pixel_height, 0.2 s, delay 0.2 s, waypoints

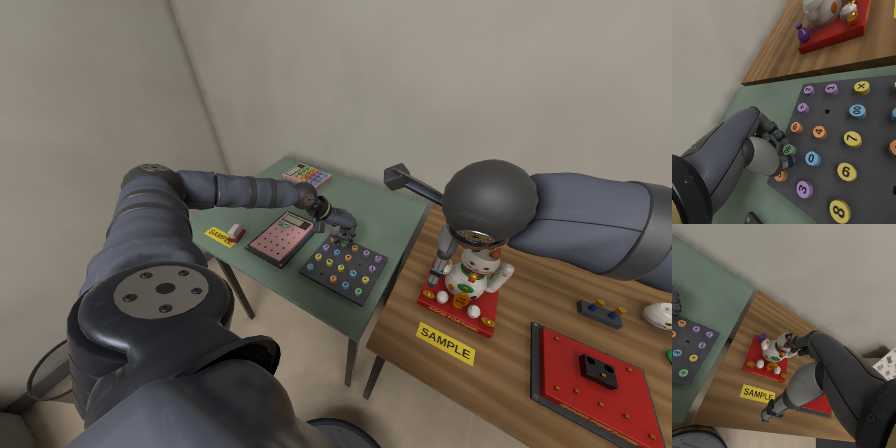R 195 330 258, 0 100 0, 67 0 74, 96, tips 15 -12 123, 21 106 124, 4 106 125, -13 107 122, -28 104 102. L 26 572 515, 3 100 0, -97 3 -24, 6, tips 15 -31 125, 15 -61 126, 7 -44 74, -10 -40 66, -21 -40 59. Base. Camera 600, 0 69 72, 100 0 0

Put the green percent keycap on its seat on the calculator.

R447257270 L343237043500500500494t502485495i503515494m500500495r500500495l501500497 B500500500
